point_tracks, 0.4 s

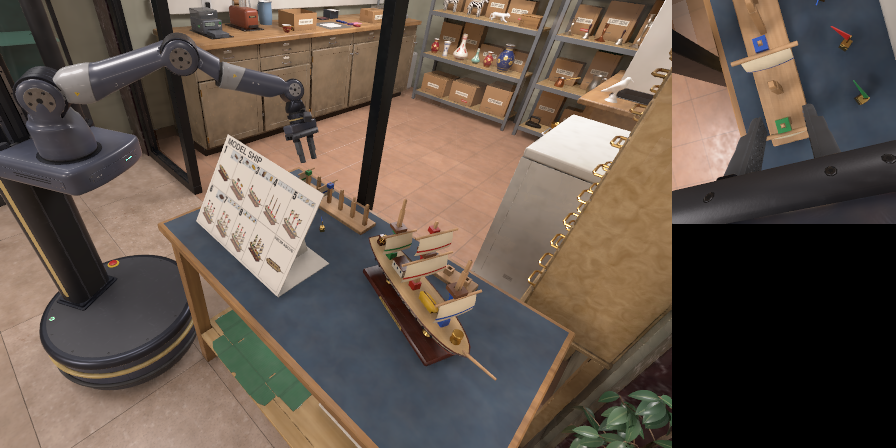R -98 -233 1242, 22 91 34, -70 39 -60, 40. Base. Camera 1506, 8 -78 -62
0: (298.4, 121.7, 1.201)
1: (313.4, 154.1, 1.260)
2: (300.6, 158.9, 1.224)
base: (0.000, 0.000, 0.000)

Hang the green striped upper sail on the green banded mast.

0: (299.0, 127.0, 1.223)
1: (314.4, 158.5, 1.280)
2: (301.8, 163.4, 1.244)
